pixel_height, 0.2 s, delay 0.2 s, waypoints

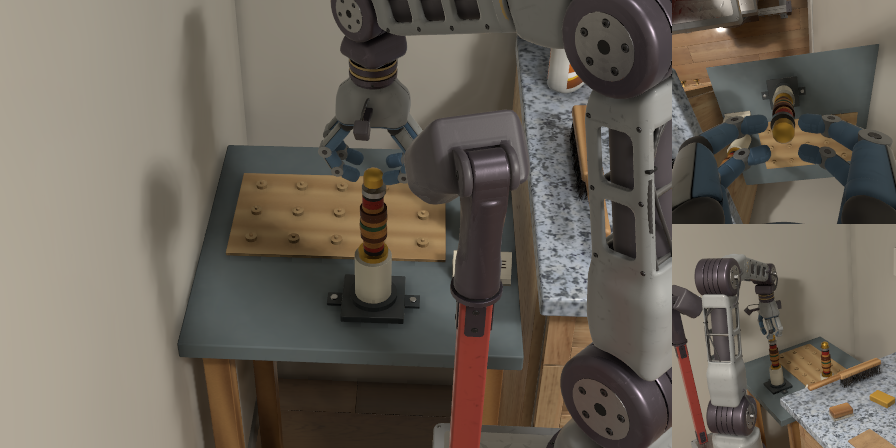R 28 892 1179, 0 100 0, -98 0 17, 29, tips 19 -23 131, 18 22 131, -18 23 131, -18 -22 130. Camera 1118, -1 64 77, 100 2 0

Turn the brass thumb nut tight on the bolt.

R371173227501500500501t500500500i500501500m500501500r500500500
